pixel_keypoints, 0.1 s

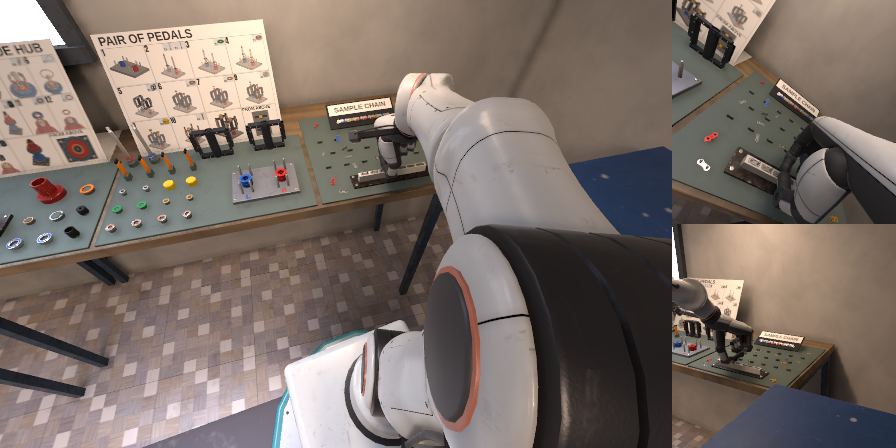R 132 -143 731, 9 59 80, -8 -80 60, 0, tips 24 56 154, 26 75 156, 9 62 95, -14 58 86, -29 55 78. Base. Camera 510, -1 -63 -78

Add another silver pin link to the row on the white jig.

R552359503549422503547414503t501502499i501497499m500500500r500500500l501500500 B500500500
